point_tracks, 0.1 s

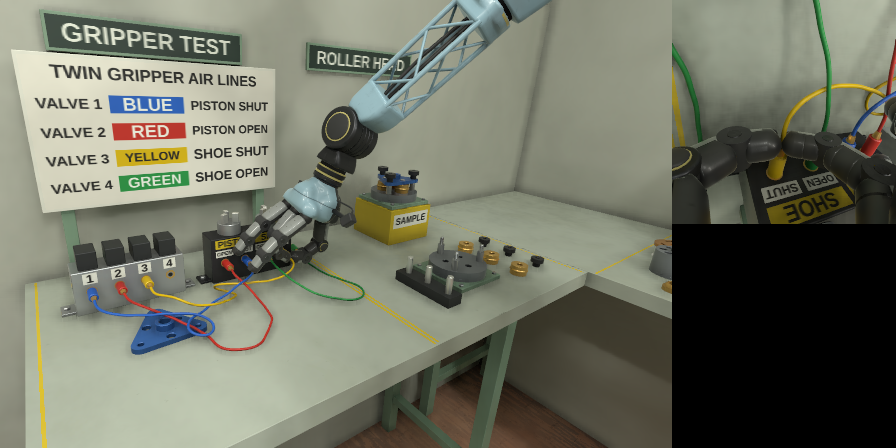R -98 72 807, -45 88 18, -64 -18 -75, 0, tips 0 -15 157, 30 96 176, 0 8 160, -30 97 175. Camera 369, 5 -94 -33
0: (312.5, 206.2, 0.785)
1: (290.0, 259.6, 0.814)
2: (282.7, 258.5, 0.799)
3: (0.000, -0.015, 0.157)
4: (0.030, 0.096, 0.176)
5: (0.000, 0.008, 0.160)
6: (-0.030, 0.097, 0.175)

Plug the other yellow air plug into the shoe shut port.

0: (312.6, 205.8, 0.785)
1: (292.8, 259.6, 0.819)
2: (279.9, 257.7, 0.793)
3: (0.000, -0.023, 0.158)
4: (0.030, 0.119, 0.161)
5: (0.000, 0.020, 0.159)
6: (-0.030, 0.120, 0.160)
